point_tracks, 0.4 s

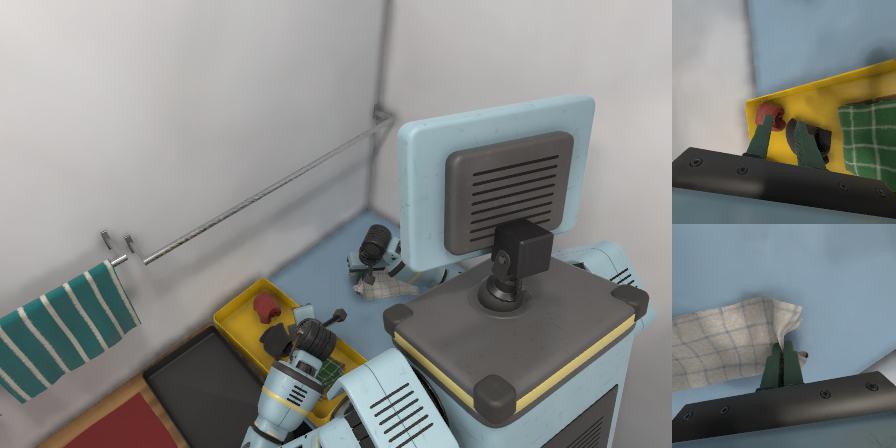R 76 169 1336, -18 58 79, -97 4 -25, 3. L -95 258 1125, -25 0 97, 21 98 5, 30. Base. Camera 1099, 2 -72 -70
0: (367.9, 256.2, 1.242)
1: (362.1, 275.5, 1.339)
2: (355.4, 276.1, 1.334)
10: (308.0, 329.9, 1.009)
11: (301.8, 327.8, 1.127)
12: (297.8, 310.0, 1.124)
base: (0.000, 0.000, 0.000)

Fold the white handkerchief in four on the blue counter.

0: (370.3, 255.5, 1.238)
1: (362.7, 274.7, 1.336)
2: (355.8, 275.0, 1.329)
10: (308.1, 329.9, 1.009)
11: (301.9, 327.9, 1.127)
12: (297.9, 310.0, 1.124)
